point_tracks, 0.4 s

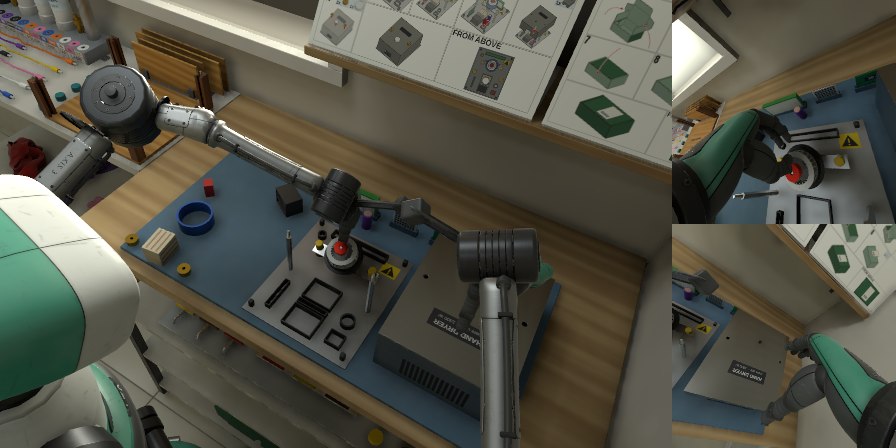R 200 96 664, -3 67 74, 65 -55 52, 96, tips 15 -12 123, 21 106 124, 4 106 125, -13 107 122, -28 104 102. L 19 15 926, -3 67 74, -11 74 -67, 21, tips 13 -35 120, 24 -70 125, 6 -70 125, -10 -40 66, -22 -39 59. Base. Camera 811, 4 -66 -75
0: (511.1, 236.0, 0.575)
1: (462.5, 323.1, 0.634)
2: (505.4, 268.6, 0.695)
3: (0.015, -0.012, 0.123)
4: (0.021, 0.106, 0.124)
5: (0.004, 0.106, 0.125)
6: (-0.013, 0.107, 0.122)
7: (-0.028, 0.104, 0.102)
10: (348.8, 184.2, 0.837)
11: (344.2, 239.2, 0.912)
12: (346.2, 222.8, 0.940)
13: (0.013, -0.035, 0.120)
14: (0.024, -0.070, 0.125)
15: (0.006, -0.070, 0.125)
16: (-0.010, -0.040, 0.066)
17: (-0.022, -0.039, 0.059)
base: (0.000, 0.000, 0.000)

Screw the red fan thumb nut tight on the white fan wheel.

0: (512.9, 238.1, 0.574)
1: (463.8, 325.0, 0.633)
2: (506.7, 270.2, 0.693)
10: (350.2, 190.6, 0.834)
11: (345.2, 245.0, 0.910)
12: (347.1, 229.1, 0.936)
13: (0.015, -0.030, 0.125)
14: (0.024, -0.062, 0.125)
15: (0.006, -0.063, 0.125)
17: (-0.021, -0.039, 0.059)
base: (0.000, 0.000, -0.001)
